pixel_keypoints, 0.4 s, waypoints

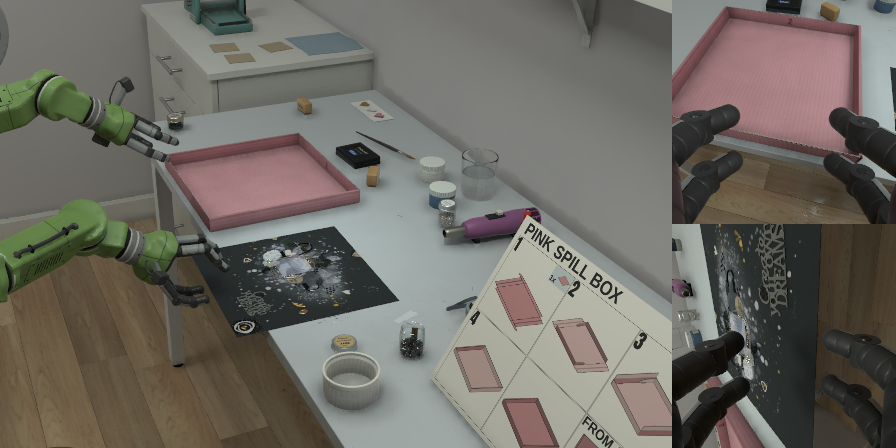R -228 97 1640, 76 36 55, -53 82 20, 52, tips 18 -34 147, 18 34 147, -18 35 147, -18 -34 146. L -356 -164 1836, 66 28 70, 59 39 -71, 60, tips 18 38 147, 18 -38 147, -18 -38 147, -18 38 147. Base. Camera 1651, 1 -88 -48

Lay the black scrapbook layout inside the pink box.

R318588519387571510377619515t500500500i500500500m500500500r500500500 L275346500333386501316369499t500500500i500500500m500500500r500500500 B500499500
